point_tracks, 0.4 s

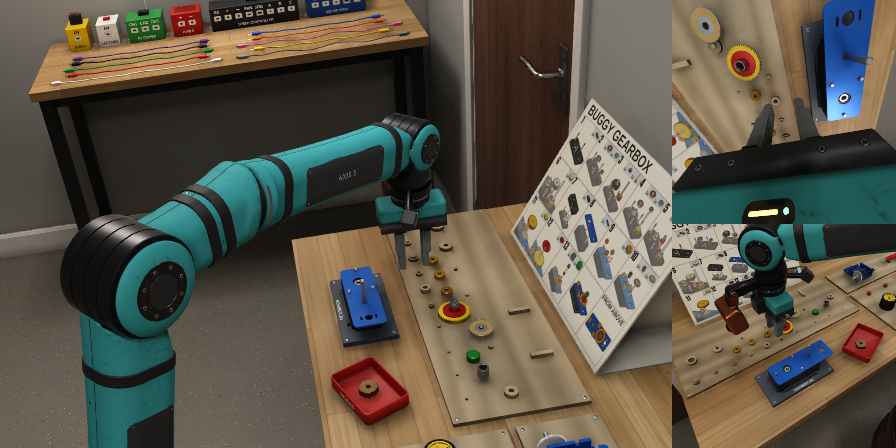R 134 60 1459, 9 84 53, -99 15 -7, 29. Camera 928, -10 -84 -53
0: (409.3, 198.2, 1.396)
1: (426.6, 256.0, 1.461)
2: (398.6, 260.4, 1.457)

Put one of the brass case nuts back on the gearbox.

0: (442.2, 216.8, 1.422)
1: (458.1, 272.7, 1.486)
2: (430.7, 277.2, 1.483)
